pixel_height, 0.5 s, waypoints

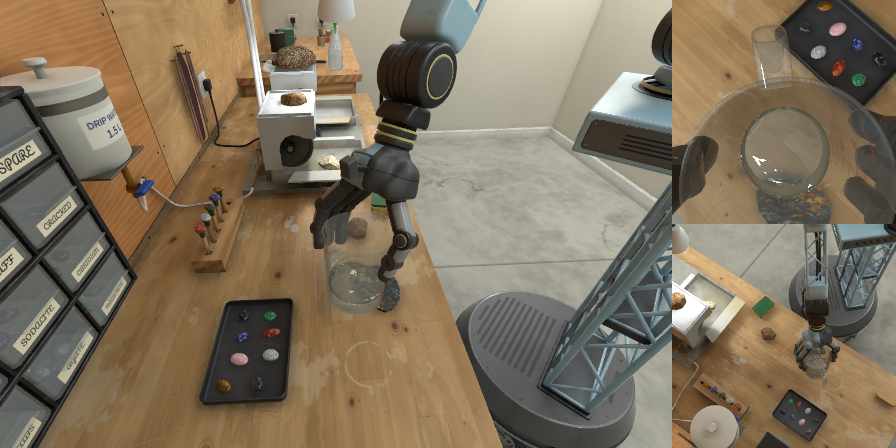R 27 368 388, -29 90 -33, -70 4 72, 106, tips 0 -63 176, 30 57 178, 0 66 178, -30 62 178. Camera 530, -1 63 78, 100 2 0

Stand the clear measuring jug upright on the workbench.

R360311136509504495485t500522499i500486499m500486501r500486500
